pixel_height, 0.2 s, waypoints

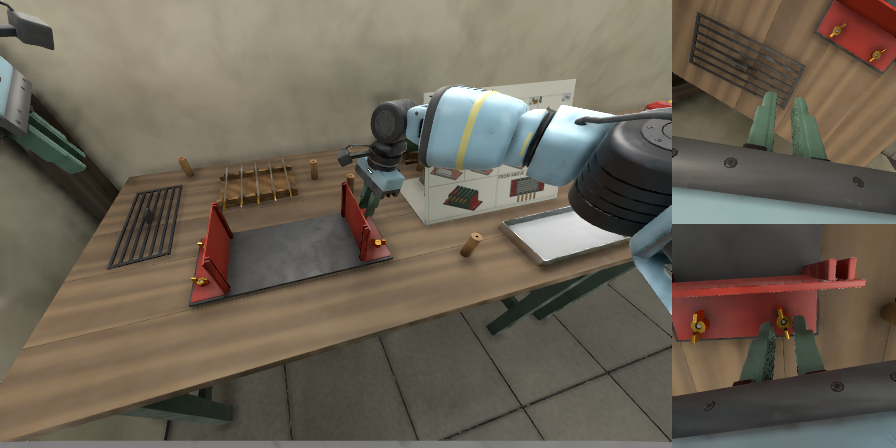R 75 374 409, -16 99 -4, -42 -4 91, 19. L -390 174 298, -1 97 25, 50 22 -84, 16. Base. Head 0 47. Camera 423, 0 73 69, 100 0 0

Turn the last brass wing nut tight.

R365210039500499500481 L070157249 E499499
